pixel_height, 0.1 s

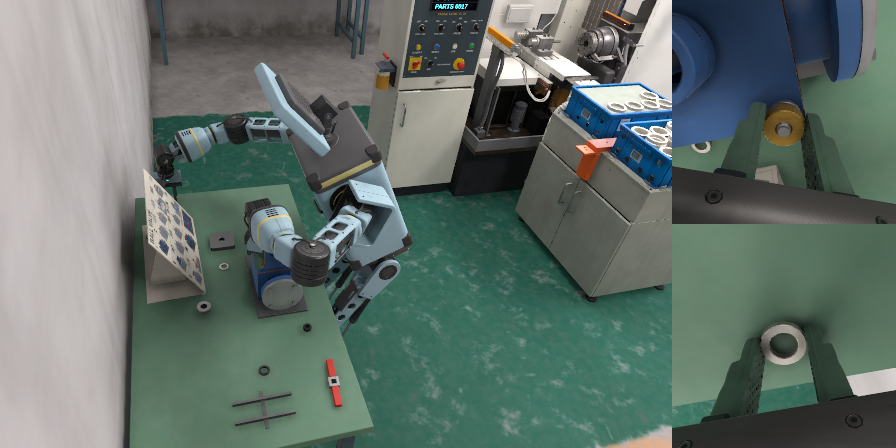R -590 1344 1759, 0 100 1, -96 0 -27, 33. L -157 1183 1241, 0 100 1, -18 1 -98, 29. Base. Camera 1357, 5 63 78, 100 -8 0

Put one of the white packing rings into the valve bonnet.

R169197013500500500468 L259260175500551501494 B500500500
